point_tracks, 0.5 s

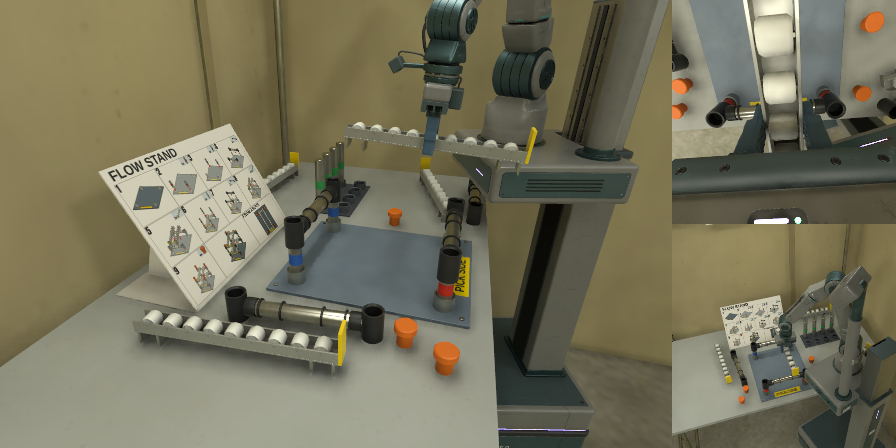R 185 -155 794, -7 89 45, 30 -41 86, 34. Base. Camera 1227, 0 -90 -43
0: (439.4, 81.4, 0.740)
1: (427.0, 148.3, 0.770)
2: (429.7, 141.8, 0.817)
base: (0.000, 0.000, 0.000)

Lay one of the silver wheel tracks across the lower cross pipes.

0: (439.3, 85.1, 0.742)
1: (427.2, 151.0, 0.776)
2: (429.4, 145.6, 0.814)
